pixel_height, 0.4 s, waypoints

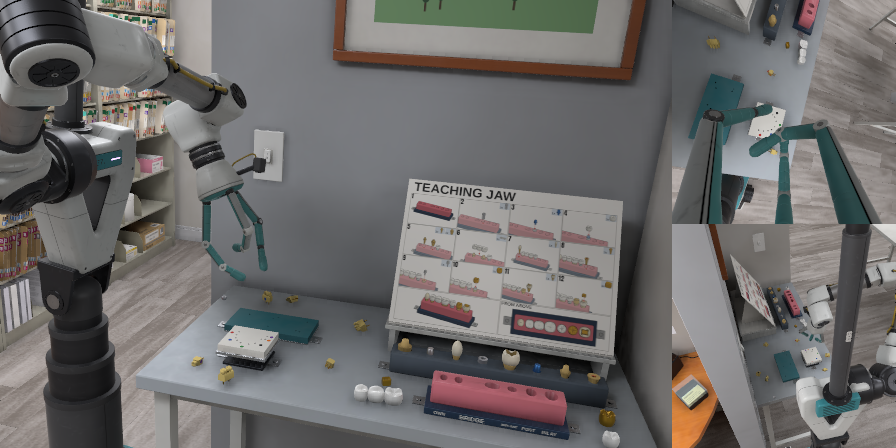R -124 391 1010, 43 88 -21, -43 -1 -90, 48, tips 0 -27 200, -34 -20 146, -21 13 199. Camera 579, 2 28 96, 100 -6 0

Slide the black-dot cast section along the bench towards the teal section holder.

R253288127528487514499i500500500m500500500
